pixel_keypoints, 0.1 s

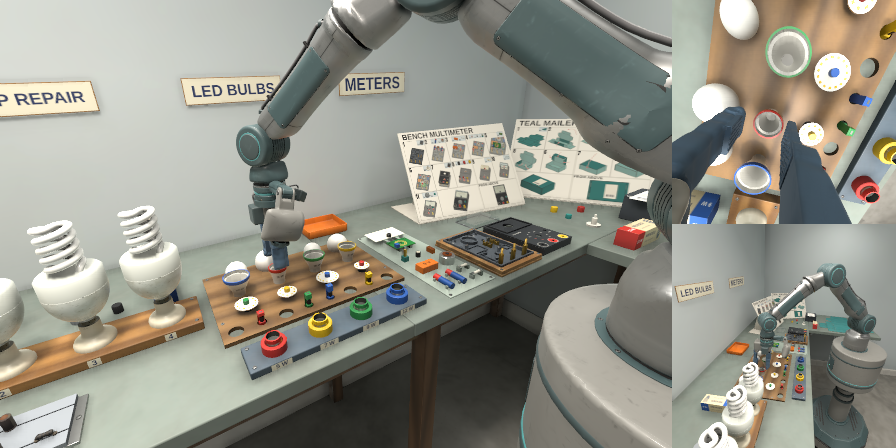R -120 80 700, 6 93 37, 49 30 -82, 48. Base. Camera 385, -6 -93 -37

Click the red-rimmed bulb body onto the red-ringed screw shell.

R436480500 B500500500
